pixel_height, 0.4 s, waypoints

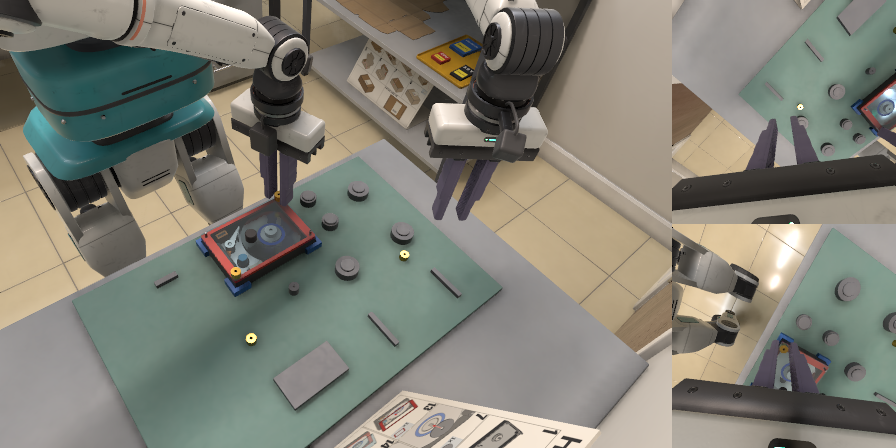R -44 580 522, 0 100 0, 87 0 -50, 19. L 207 498 436, 0 100 0, -100 0 -5, 24. Base. Camera 634, 7 78 62, 100 -9 0

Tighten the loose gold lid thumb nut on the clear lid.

R278192054500442500500 L450208137 B500500500
